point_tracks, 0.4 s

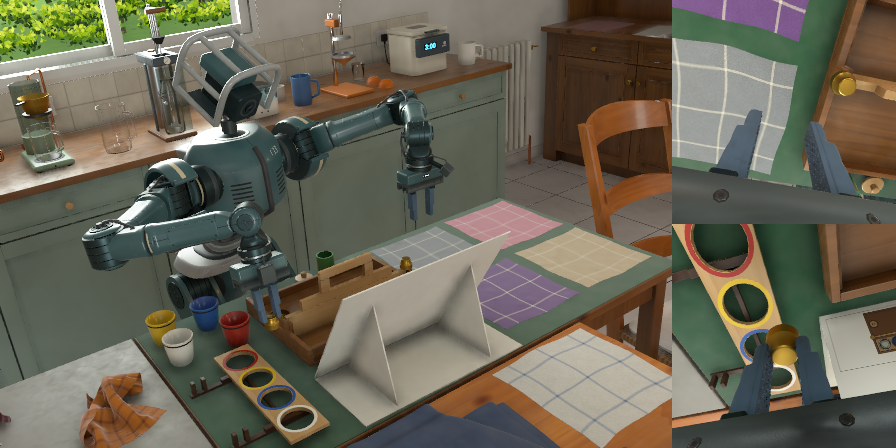R -138 187 1446, 19 95 24, 84 -29 46, 22. L 217 -29 1765, 9 91 41, -85 28 -45, 39. Base. Camera 901, -9 -91 -41
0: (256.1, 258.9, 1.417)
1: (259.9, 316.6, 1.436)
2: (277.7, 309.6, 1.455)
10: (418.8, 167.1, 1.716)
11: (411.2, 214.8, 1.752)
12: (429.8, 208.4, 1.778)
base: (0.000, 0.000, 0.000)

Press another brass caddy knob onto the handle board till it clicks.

0: (262.0, 238.6, 1.481)
1: (270.1, 292.3, 1.506)
2: (278.1, 289.2, 1.515)
10: (418.8, 167.1, 1.716)
11: (411.2, 214.8, 1.752)
12: (429.7, 208.4, 1.778)
